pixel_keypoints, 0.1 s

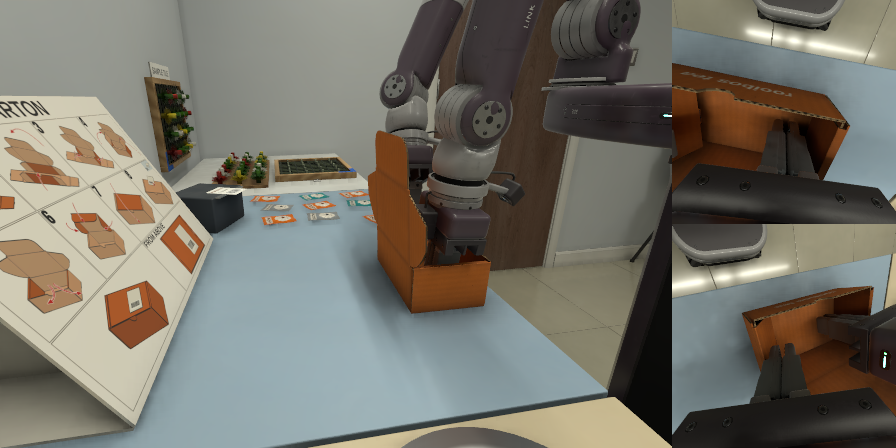R 119 8 563, 3 99 -10, 15 -10 -98, 5. L 135 85 480, -7 92 39, 16 39 -91, 6. Base. Camera 258, -2 -94 -34

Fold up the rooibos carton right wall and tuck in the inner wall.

R571405501572515506578513498 L614475508602608503593589511 B500500500
